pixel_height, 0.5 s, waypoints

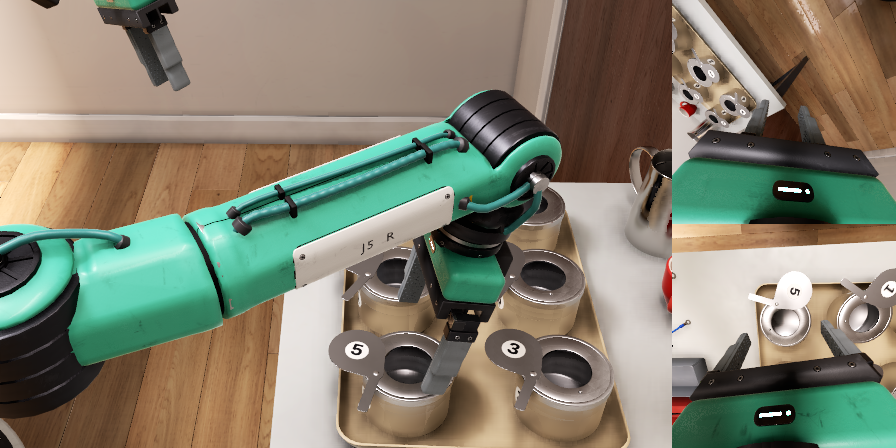R 79 557 530, -23 97 -2, -12 -1 99, 104. L -198 467 857, 31 94 -13, -60 30 74, 44. Camera 663, 0 63 78, 100 0 0

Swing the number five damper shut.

R430334104500521522500 L167075197
